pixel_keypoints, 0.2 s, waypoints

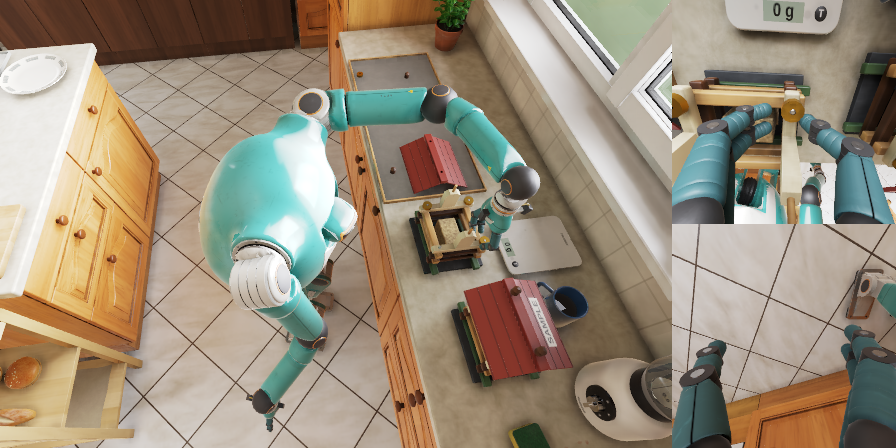R -217 656 1299, 1 50 87, 18 -85 49, 126, tips 0 -75 146, 12 74 147, -12 74 147. L 381 34 948, 0 51 86, 14 85 -50, 30, tips 0 26 146, 12 -21 147, -12 -21 147. Base. Camera 1866, 0 -50 -86

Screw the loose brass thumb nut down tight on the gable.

R434765500434803500445736500i500500500m500500500 L667485496653531499643511494t500493499i500500500m500500500 B500500500
